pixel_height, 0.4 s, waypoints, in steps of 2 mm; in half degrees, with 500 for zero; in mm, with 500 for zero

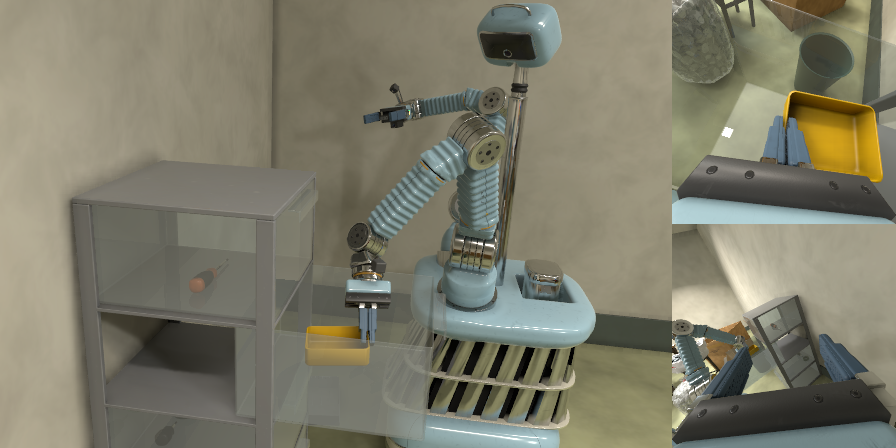R 153 231 1987, -63 7 -77, -75 19 63, 94. L 90 587 1118, 1 75 -66, -100 0 -1, 6. Camera 1175, 1 29 96, 100 -4 0

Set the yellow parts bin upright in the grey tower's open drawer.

R378117472500500500500 L362373256500509500494
